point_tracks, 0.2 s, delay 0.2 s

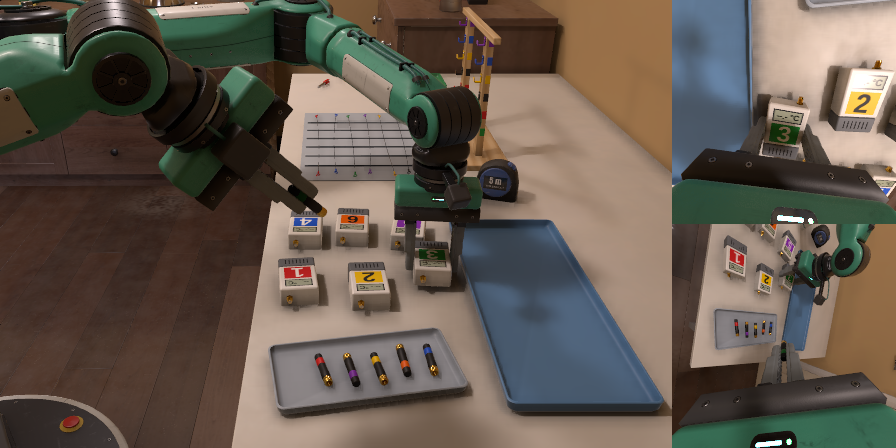R -36 -29 643, 61 47 64, 62 -78 -2, 8. L 133 51 946, -1 88 47, -100 -4 6, 49. Camera 506, 0 -89 -46
0: (203.1, 121.1, 0.567)
1: (287.4, 204.0, 0.643)
2: (305.7, 180.7, 0.643)
10: (437.3, 181.1, 0.890)
11: (405.7, 258.5, 0.949)
12: (455.6, 260.8, 0.944)

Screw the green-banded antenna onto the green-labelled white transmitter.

0: (202.2, 120.5, 0.567)
1: (289.3, 200.2, 0.643)
2: (302.5, 183.4, 0.643)
10: (435.4, 135.3, 0.837)
11: (403.1, 223.9, 0.883)
12: (448.8, 230.3, 0.869)
